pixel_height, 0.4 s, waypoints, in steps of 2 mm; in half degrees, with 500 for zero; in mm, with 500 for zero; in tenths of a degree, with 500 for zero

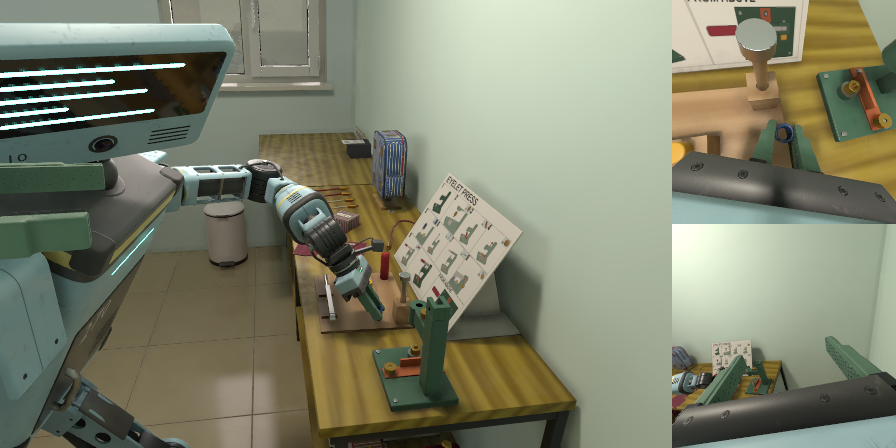R -176 113 302, 93 7 36, 36 -2 -93, 110. L 98 602 899, 56 82 -14, -25 0 -97, 22. Base. Camera 1431, 0 40 92, 100 -1 0

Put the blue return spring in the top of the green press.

R077199659 L400275481499548501497 B500500500
